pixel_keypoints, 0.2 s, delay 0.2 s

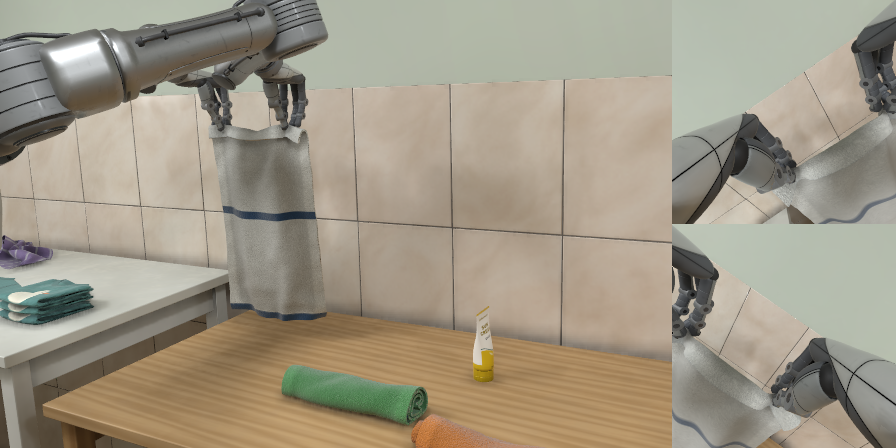R -106 -219 1591, 11 89 45, 44 -44 78, 0, tips 17 43 135, 26 56 136, 4 54 135, -11 51 132. L -257 -228 1686, 25 90 35, -53 43 -73, 0, tips 17 -42 135, 26 -57 136, 9 -57 136, -11 -52 132. Base. Camera 592, -5 -98 -19

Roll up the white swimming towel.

R453303526459385525463380525t506543475i492474487m501488493 L381309522394385522400381522t506455474i494526487m496515492r500500500 B500500500
